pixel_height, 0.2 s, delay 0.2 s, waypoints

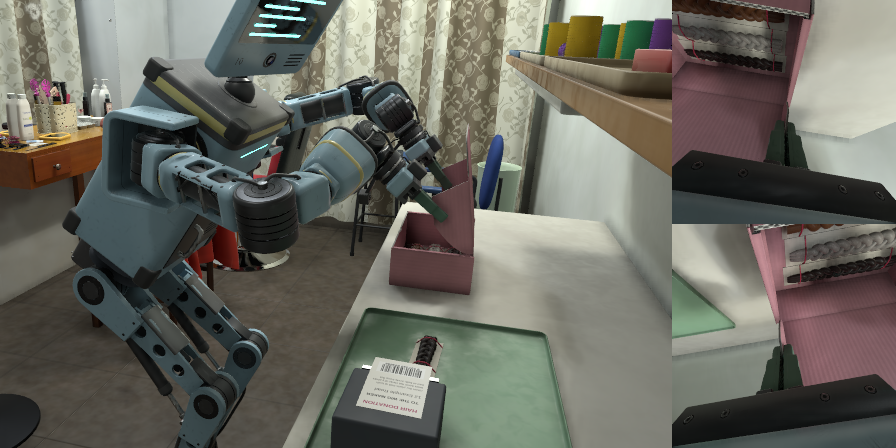R 220 322 1082, 77 62 -13, 15 2 99, 2. L 279 320 1335, 64 75 -20, 32 -2 95, 2. Base. Camera 484, 1 31 95, 100 -4 0

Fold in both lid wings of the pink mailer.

R432219146499516478499 L439190147491484481501 B500500500
